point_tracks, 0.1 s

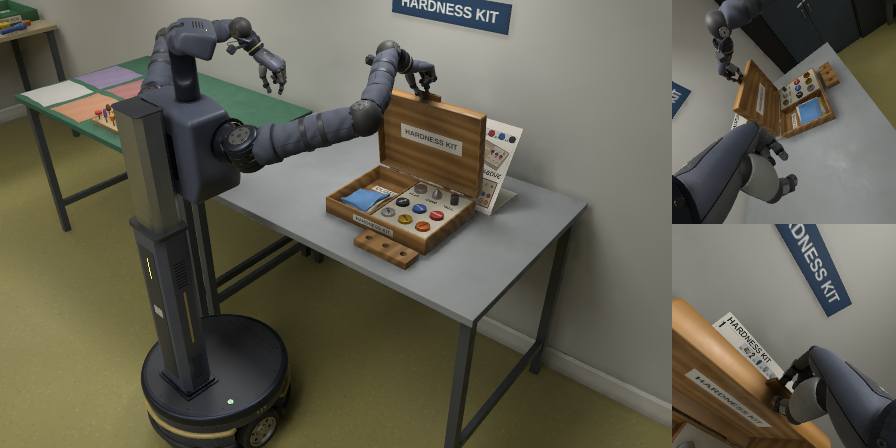R 280 -417 1985, 38 77 51, 61 -62 49, 7, tips 15 31 124, 16 63 126, 6 43 75, -10 40 66, -22 39 59. L -205 -447 2086, 5 78 63, -93 -19 32, 12, tips 15 -28 124, 15 -66 125, 7 -43 74, -10 -40 66, -21 -39 60. Base. Camera 1123, -1 -84 -55
0: (411.1, 57.8, 1.924)
1: (420.8, 94.2, 1.978)
2: (425.4, 89.8, 1.992)
3: (0.015, 0.031, 0.124)
4: (0.016, 0.063, 0.126)
5: (0.006, 0.043, 0.075)
6: (-0.010, 0.040, 0.066)
7: (-0.022, 0.039, 0.059)
10: (269.2, 55.2, 2.011)
11: (269.2, 88.6, 2.091)
12: (277.8, 89.8, 2.081)
13: (0.015, -0.028, 0.124)
14: (0.015, -0.066, 0.125)
15: (0.007, -0.043, 0.074)
16: (-0.010, -0.040, 0.066)
17: (-0.021, -0.039, 0.060)
base: (0.000, 0.000, 0.000)

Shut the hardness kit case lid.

0: (409.3, 59.4, 1.914)
1: (418.7, 95.7, 1.972)
2: (423.2, 91.2, 1.985)
4: (0.016, 0.062, 0.125)
7: (-0.021, 0.039, 0.059)
10: (269.1, 55.2, 2.011)
11: (269.3, 88.6, 2.091)
12: (277.8, 89.8, 2.081)
13: (0.015, -0.027, 0.124)
14: (0.015, -0.065, 0.125)
15: (0.007, -0.044, 0.073)
